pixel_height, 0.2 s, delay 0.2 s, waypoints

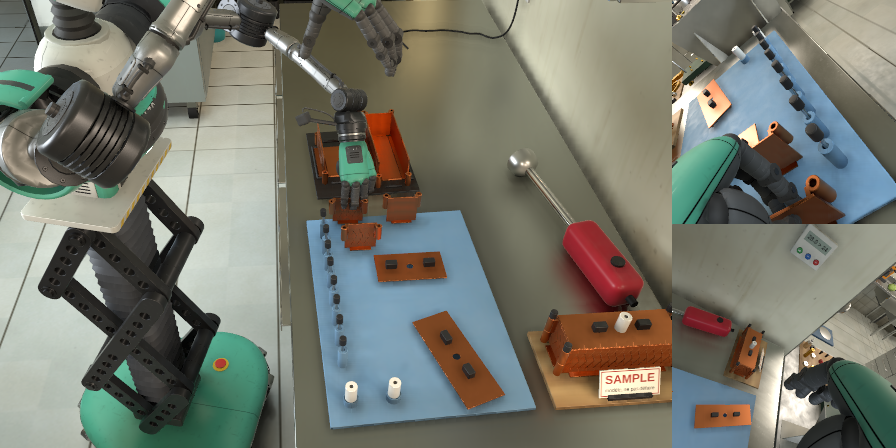R 21 413 778, 0 100 0, 98 0 -18, 96, tips 15 -12 123, 21 106 124, 4 106 125, -13 107 122, -28 104 102. L 37 922 1067, 0 100 1, -15 -1 99, 0, tips 15 -38 124, 24 -51 125, 6 -53 124, -10 -40 63, -21 -39 57. Base. Camera 990, 1 68 73, 100 -1 0

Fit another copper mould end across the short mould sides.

R347054578500500500500 L347200072500499499500t501490496i499506498m500505498r500500495l501500497 B500500500
